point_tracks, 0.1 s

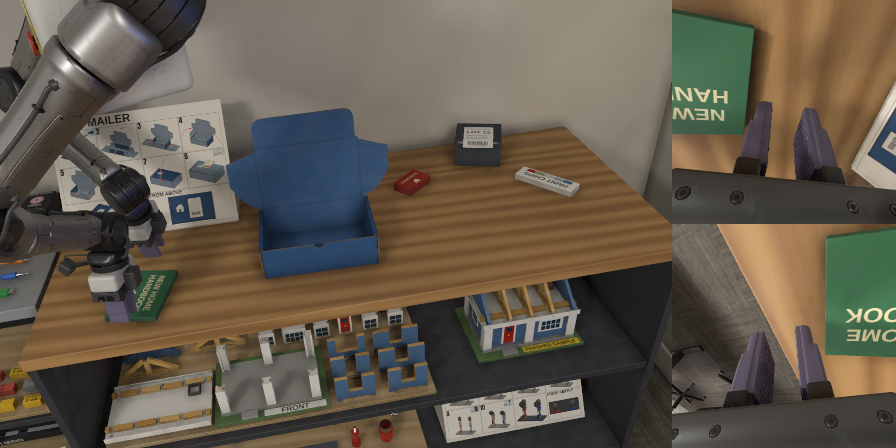R -417 171 1155, 8 91 41, 6 -41 91, 22. L -409 51 1322, 10 68 72, 3 -73 68, 22. Base. Camera 824, -9 -81 -58
0: (107.4, 256.1, 1.107)
1: (117.7, 316.4, 1.136)
2: (126.1, 304.7, 1.174)
10: (133.6, 208.1, 1.235)
11: (154.5, 238.7, 1.336)
12: (149.9, 253.0, 1.307)
base: (0.000, 0.000, 0.000)

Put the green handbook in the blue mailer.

0: (107.6, 256.3, 1.106)
1: (117.9, 316.7, 1.136)
2: (126.3, 305.0, 1.174)
10: (133.8, 208.3, 1.235)
11: (154.7, 238.9, 1.336)
12: (150.1, 253.2, 1.307)
base: (-0.007, 0.002, -0.038)
